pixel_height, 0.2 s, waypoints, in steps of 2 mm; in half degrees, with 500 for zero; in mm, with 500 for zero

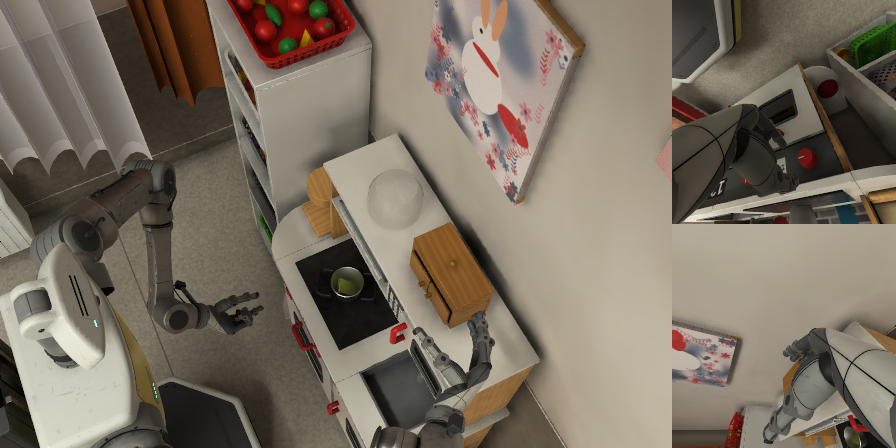R 181 1239 467, -30 -13 95, 88 35 32, 104, tips 9 -10 133, 25 112 135, 7 113 135, -11 113 131. L -237 1851 766, 90 1 43, -10 -97 22, 28, tips 14 -20 134, 16 -81 136, 7 -47 77, -11 -44 68. Camera 2450, -1 88 47, 100 1 0

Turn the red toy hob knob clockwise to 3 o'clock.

R450325606500500500500 L254302301500500499501t500500500i500500500m500500502r500501503
